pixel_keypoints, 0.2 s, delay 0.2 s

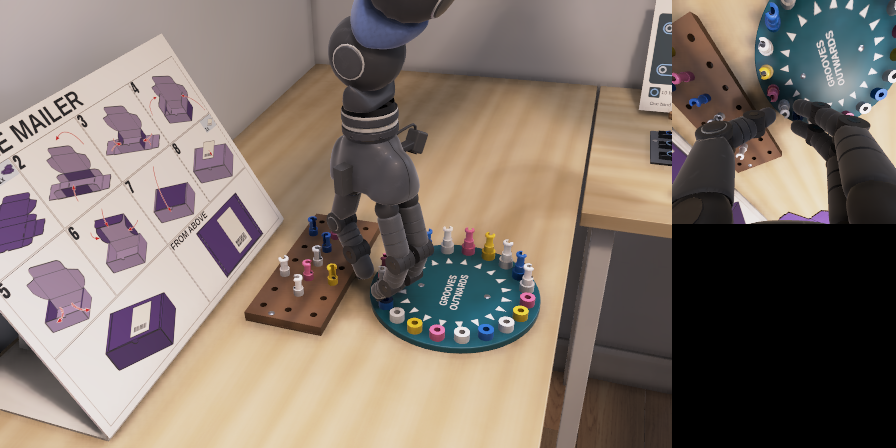R 48 56 841, 7 86 51, 66 35 -67, 20, tips 0 -22 176, 15 21 178, -15 21 178. Base. Camera 538, -5 -85 -53

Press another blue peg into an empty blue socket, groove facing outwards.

R535422492527548494553570490t500500500i500500500m500500500 B500500500
